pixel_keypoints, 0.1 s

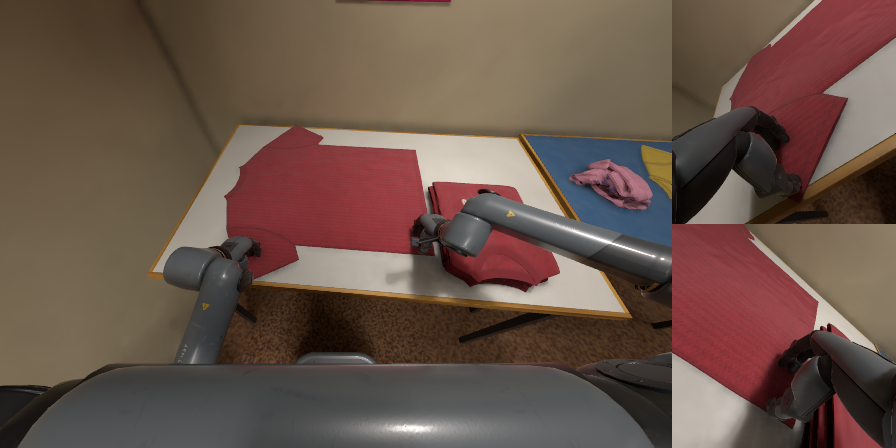R 252 49 670, 0 57 82, 9 -82 57, 50, tips 17 14 124, 27 80 125, 6 80 124, -16 81 121. L -238 111 627, -1 59 81, -7 81 -58, 50, tips 17 -14 124, 27 -80 125, 6 -80 124, -16 -81 121. Base. Head 0 55. Camera 595, 0 -57 -82

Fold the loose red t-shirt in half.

R597487500584540496581507504t500500500i500500499m500500499r500500500 L399524501411575500418541500t500500500i500500499m500500499r500500500 B500500500
